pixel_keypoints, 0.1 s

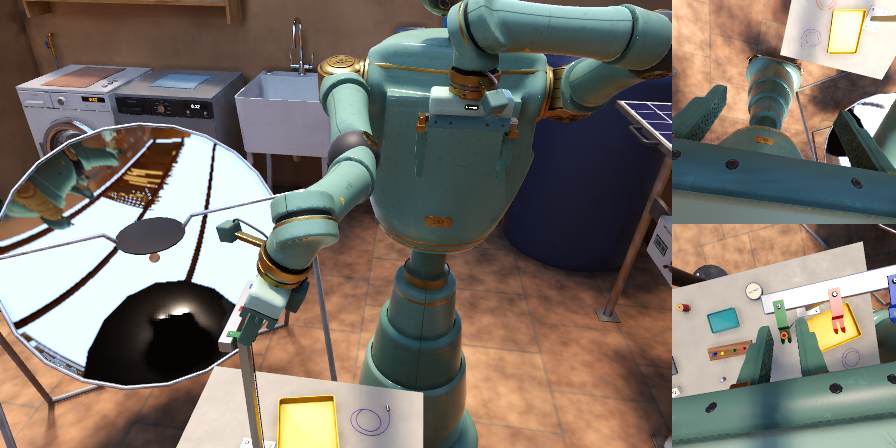R -123 151 690, -41 74 54, 15 -53 84, 24. L 189 -82 735, 0 85 53, -99 -8 13, 110. Camera 1688, 0 -85 -53

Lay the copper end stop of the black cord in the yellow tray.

R442571503408673503417641503 L634303500
